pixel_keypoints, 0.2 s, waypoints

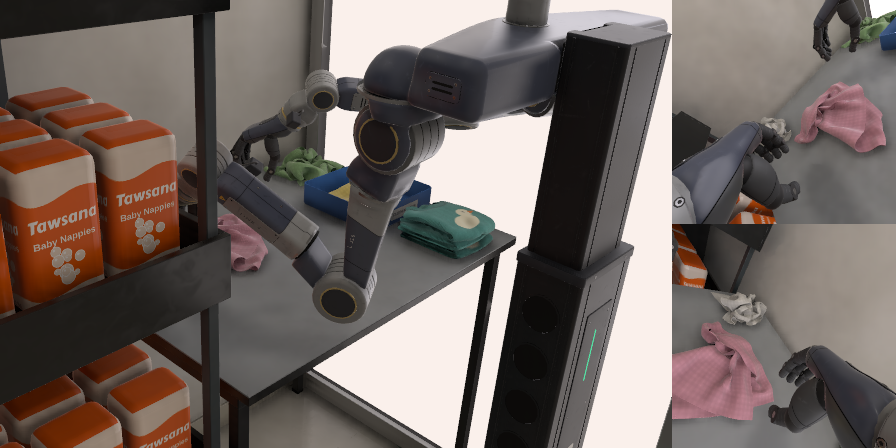R -177 -112 1642, -17 87 45, -96 -24 11, 42, tips 15 18 124, 21 75 125, 4 76 125, -13 76 122, -28 78 109. L -278 12 1390, -14 82 56, 50 54 -68, 44, tips 15 -17 124, 21 -76 125, 4 -76 125, -13 -77 122, -28 -78 110. Base. Camera 1560, 6 -90 -44

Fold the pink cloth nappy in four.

R434340511443423509413411512t500500500i500500500m500500500r500500500l500500500 L342415509348514508333483509t500500500i500500500m500499500r500500500l500500500 B500500500
